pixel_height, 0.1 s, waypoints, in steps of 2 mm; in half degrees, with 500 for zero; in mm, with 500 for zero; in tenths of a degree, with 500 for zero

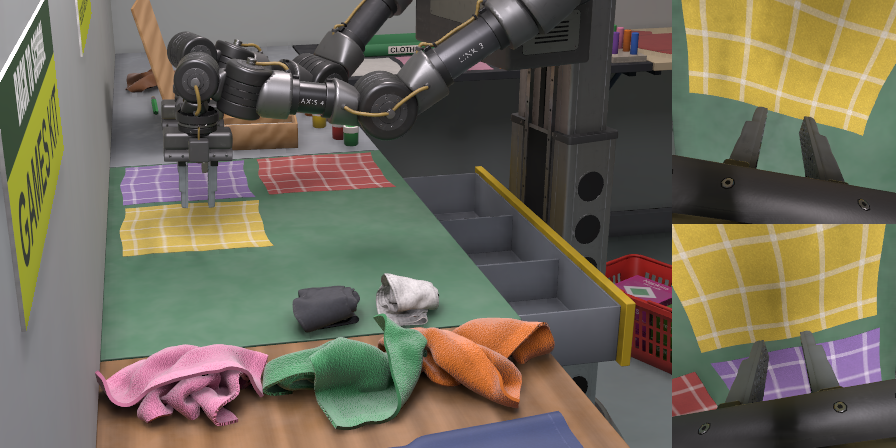R -273 553 1842, -5 100 -1, -98 -5 -18, 33. L -239 554 1648, -5 100 -1, 98 5 18, 33. Base. Camera 1437, 0 34 94, 100 1 0

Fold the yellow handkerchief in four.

R192169437500500501500 L197204437 B500500500
